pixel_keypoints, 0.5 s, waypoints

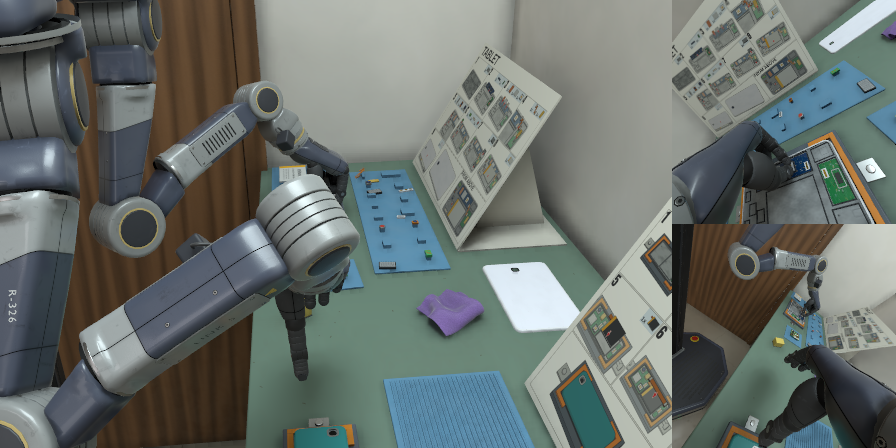R -39 122 760, 2 85 52, -5 -52 85, 96, tips 15 -12 123, 21 106 124, 4 106 125, -13 107 122, -28 104 102. L -13 -29 1244, 2 90 44, -97 12 -20, 0, tips 13 -41 124, 16 -55 126, 6 -44 65, -10 -42 58, -21 -41 53. Base. Camera 559, -3 -90 -44

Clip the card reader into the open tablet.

R459525501t500500500i500500500m500500500r500500500 L490390502485482503499480502t502493498i501506498m500500502r500500501l500500501 B500500500
